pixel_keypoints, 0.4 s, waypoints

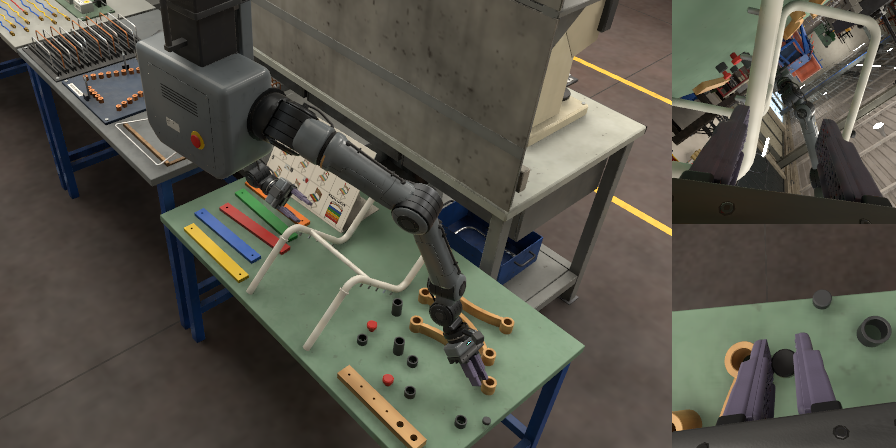R 378 409 1848, 44 89 13, -71 43 -56, 21. L -110 -43 2240, 72 57 -39, 57 -81 -14, 56. Base. Camera 1593, 3 -75 -66

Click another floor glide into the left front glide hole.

R614601493631650507629657511 L440448500472464500458493500 B500500500
